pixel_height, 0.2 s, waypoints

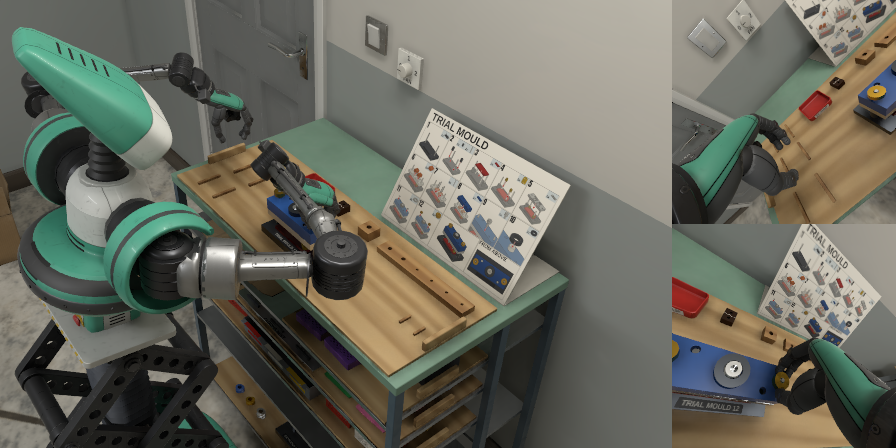R -41 999 1315, 0 100 1, 94 -1 35, 18, tips 10 30 124, 24 63 125, 6 63 125, -10 43 56, -22 42 50. L -257 935 1587, 0 100 0, -89 0 -45, 39, tips 15 -20 124, 23 -73 125, 6 -73 125, -10 -40 66, -22 -39 59. Base. Camera 1121, 0 61 79, 100 0 0

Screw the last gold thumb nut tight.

R316220122499523500484t510532487i497485495m500485493r500500500l500500500 L232135186500500500501t500500500i500500500m500500500r500500500l500500500 B500500500
